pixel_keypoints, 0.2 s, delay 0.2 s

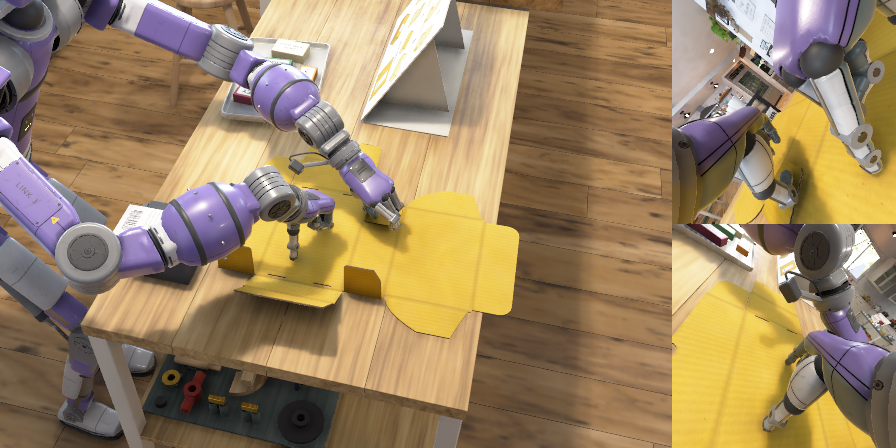R -47 23 1457, 5 71 70, 61 -58 55, 58, tips 14 -4 125, 15 94 127, 6 44 65, -10 42 58. L 93 0 1478, 41 70 59, -52 -35 78, 29, tips 15 -17 106, 16 -78 108, 6 -43 74, -10 -41 66. Base. Camera 1088, 1 -69 -72

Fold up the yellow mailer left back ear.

R469453505461541506485507504t501501500i501502500m500499503r500499503 L525418497542481499558496496t501501500i500500500m500500500r500500500 B500500500
